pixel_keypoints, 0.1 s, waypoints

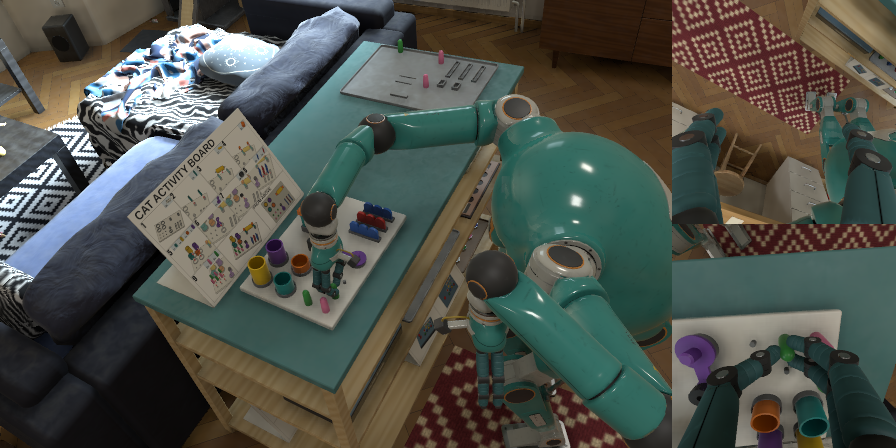R -5 140 1348, 13 72 68, -51 64 -58, 5, tips 0 -11 145, 12 11 146, -12 11 146. L 254 232 1002, 14 68 72, 4 -73 68, 126, tips 0 75 145, 12 -74 147, -12 -74 147. Base. Camera 1923, -14 -68 -72

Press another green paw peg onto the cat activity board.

R490540505500586506494600504t500496500i500504500m500504500 L650643501 B500500500
